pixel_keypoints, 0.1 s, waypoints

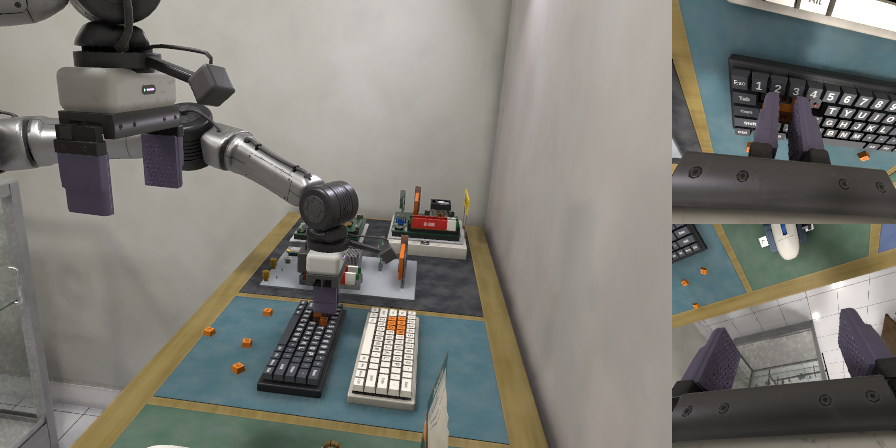R -188 -35 487, -3 95 30, -28 28 -92, 94. L -17 135 912, -3 95 30, -16 29 -94, 13. Base. Camera 452, 3 -95 -30

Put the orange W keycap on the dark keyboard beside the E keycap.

R282236500 L492522502489626505492616499 B500500500
